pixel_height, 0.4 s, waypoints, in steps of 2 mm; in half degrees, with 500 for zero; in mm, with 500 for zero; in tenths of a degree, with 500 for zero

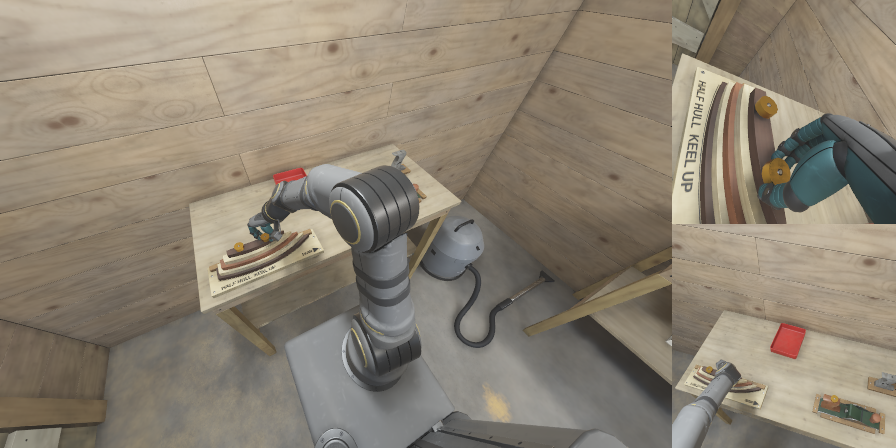R -223 564 410, -1 100 0, -97 -1 26, 24, tips 12 17 104, 18 54 106, 3 54 105. Base. Camera 1554, 0 77 63, 100 0 0

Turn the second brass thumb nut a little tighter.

R264237493500542499481t502527492i499483493m500490497 B500500500
